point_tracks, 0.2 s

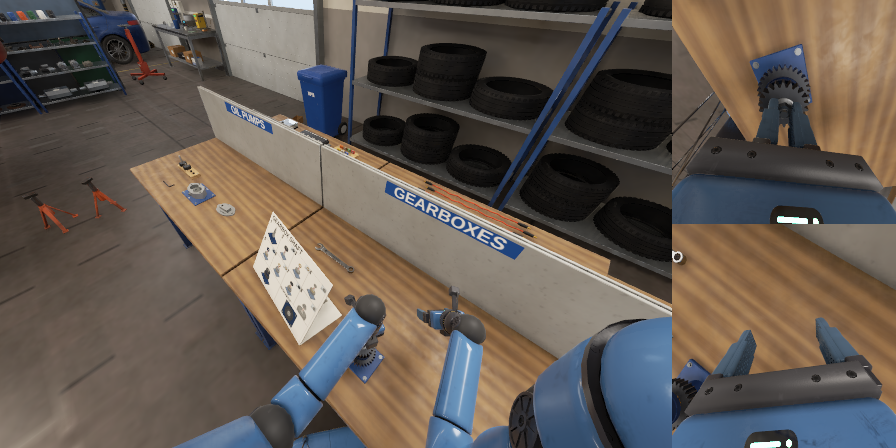R 334 306 850, -1 17 99, 100 -1 2, 85. L 85 370 775, 0 70 71, 94 -24 24, 18. Base. Camera 947, 0 -70 -71
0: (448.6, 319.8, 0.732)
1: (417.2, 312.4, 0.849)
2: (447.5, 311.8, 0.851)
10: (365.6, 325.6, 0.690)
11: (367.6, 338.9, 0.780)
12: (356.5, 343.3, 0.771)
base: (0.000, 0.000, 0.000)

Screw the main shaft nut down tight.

0: (448.9, 320.0, 0.731)
1: (417.4, 312.5, 0.849)
2: (447.6, 312.0, 0.850)
10: (366.3, 325.6, 0.690)
11: (366.0, 341.3, 0.775)
12: (359.5, 341.4, 0.775)
